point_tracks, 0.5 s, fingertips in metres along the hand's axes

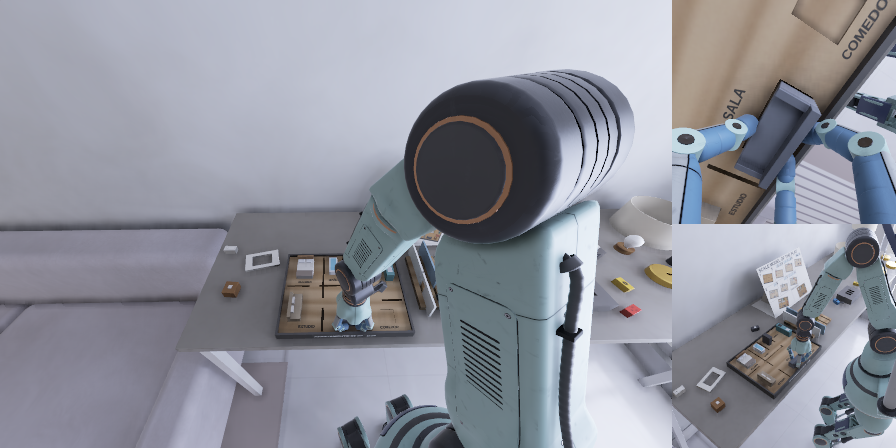R 44 278 645, 0 71 70, 1 70 -71, 34, tips 0 -34 147, 18 12 144, -16 11 145. Base. Camera 692, 0 -72 -69
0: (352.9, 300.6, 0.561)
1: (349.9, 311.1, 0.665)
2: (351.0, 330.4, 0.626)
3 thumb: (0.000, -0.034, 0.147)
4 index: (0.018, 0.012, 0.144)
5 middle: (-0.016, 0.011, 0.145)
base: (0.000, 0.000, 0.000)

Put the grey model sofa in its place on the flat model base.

0: (353.5, 300.7, 0.567)
1: (350.3, 313.9, 0.664)
2: (351.1, 327.7, 0.636)
3 thumb: (0.000, -0.025, 0.144)
4 index: (0.019, 0.007, 0.144)
5 middle: (-0.017, 0.005, 0.144)
